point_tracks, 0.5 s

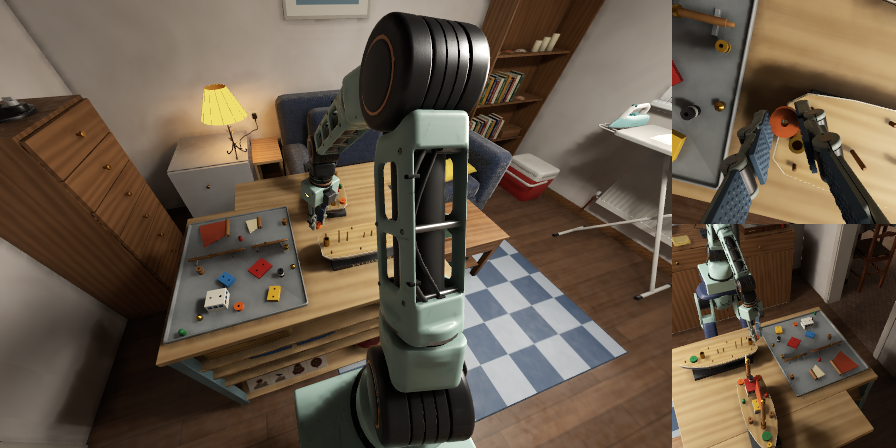R -64 -8 772, -12 62 78, 70 -50 51, 25. Base. Head -16 45. Camera 1533, 0 -71 -71
0: (318.2, 195.0, 0.679)
1: (310.8, 223.8, 0.761)
2: (320.8, 217.2, 0.783)
base: (0.000, 0.000, 0.000)
head: (-0.277, 0.785)

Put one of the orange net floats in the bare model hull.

0: (327.8, 202.6, 0.717)
1: (322.6, 227.3, 0.806)
2: (326.7, 224.4, 0.816)
